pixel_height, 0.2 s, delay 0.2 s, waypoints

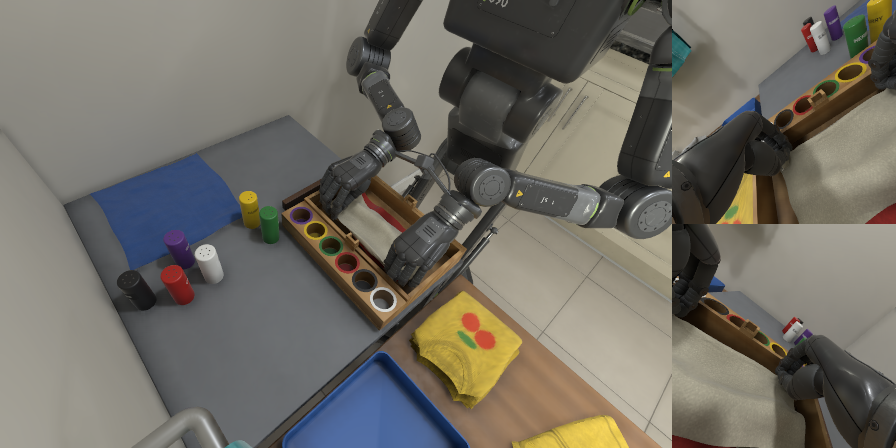R 49 566 483, -34 89 -29, -68 -45 -58, 0, tips 16 52 120, 21 57 125, 3 56 124, -13 53 122, -27 55 110. L 165 567 348, -12 99 -6, 76 13 64, 0, tips 15 -51 120, 20 -58 126, 4 -51 123, -13 -53 122, -27 -55 109. Base. Camera 608, 6 78 62, 100 -8 0

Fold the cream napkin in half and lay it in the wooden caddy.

R338208046500500500516t499479505i500505500m500506500r500510500l500510500 L397265044501500500517t500522505i501495500m500485503r500489500l500491500 B500500500
